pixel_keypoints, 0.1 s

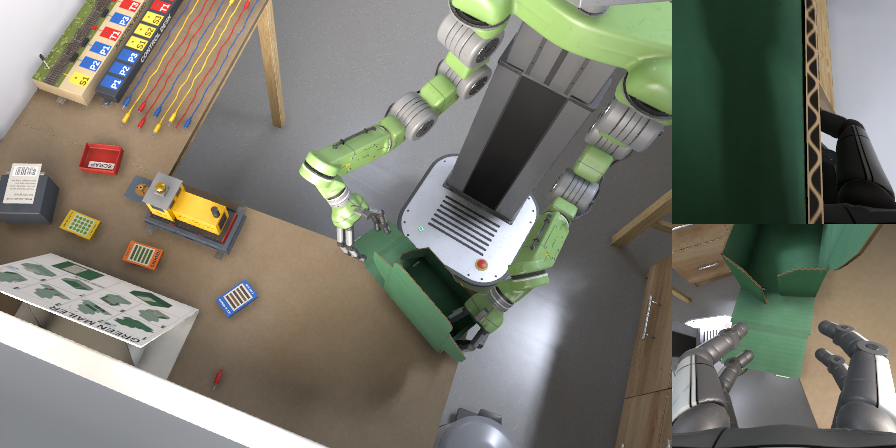R 86 44 1501, 49 68 54, -65 70 -30, 78, tips 19 -48 147, 18 47 147, -18 47 147, -18 -47 147. L 278 284 1431, -61 68 40, 62 73 -28, 4, tips 18 11 141, 18 -9 141, -18 -9 145, -18 10 146. Base. Camera 2281, 2 -38 -92

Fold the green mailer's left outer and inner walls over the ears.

R519474501550505505526542507t500500500i500500500m500501500r500499500 L648627502616677502611670501t500495498i500514492m500535477r500463476 B500500500
